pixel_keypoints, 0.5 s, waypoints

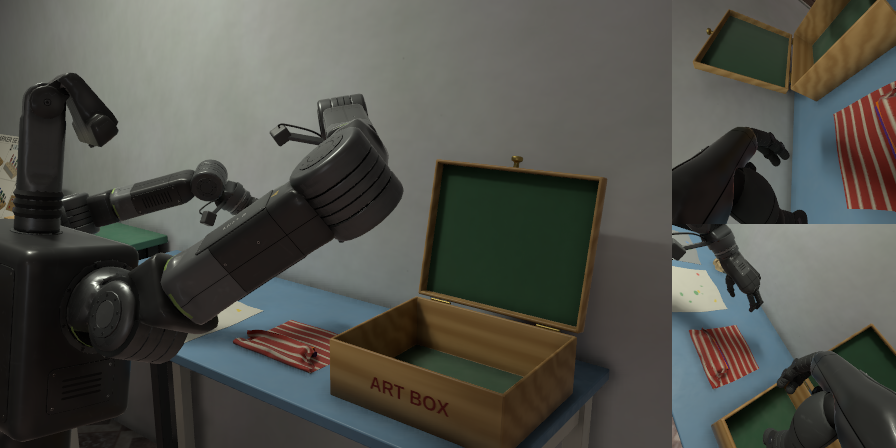R 14 8 1199, 1 97 25, 16 -24 96, 49, tips 15 15 125, 24 79 126, 6 79 126, -10 40 66, -22 39 60. L -120 63 1533, 22 79 57, -97 9 24, 62, tips 15 -8 124, 23 -86 125, 6 -85 125, -10 -40 66, -22 -39 60. Base. Camera 615, -1 -97 -25

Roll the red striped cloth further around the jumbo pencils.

R507401500504513498510497502t500499500i500500500m500500500r500500500l500500500 L419474518402555486439555499t500500500i500500500m500499500r500500500l501500499 B500500500
